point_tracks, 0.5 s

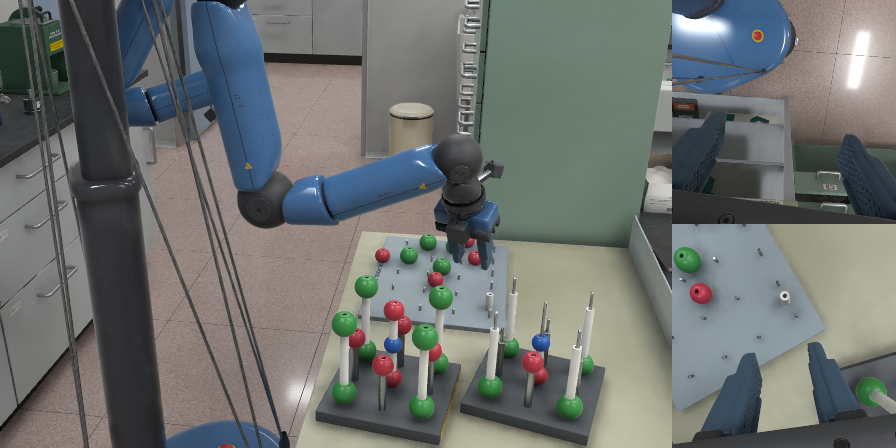R 235 56 1366, 22 70 68, 85 21 -49, 41. L -186 -116 1772, 0 91 40, 27 -39 88, 94. Base. Camera 761, 0 -91 -41
0: (464.2, 205.6, 1.284)
1: (455.4, 251.2, 1.381)
2: (488.1, 259.4, 1.351)
10: (249.6, 119.3, 1.723)
11: (260.9, 162.9, 1.822)
12: (242.6, 179.9, 1.721)
base: (0.000, 0.000, 0.000)

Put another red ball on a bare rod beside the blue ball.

0: (444.2, 209.1, 1.408)
1: (433.3, 254.9, 1.498)
2: (463.7, 261.7, 1.471)
10: (249.6, 119.3, 1.723)
11: (260.9, 163.0, 1.822)
12: (242.7, 179.9, 1.721)
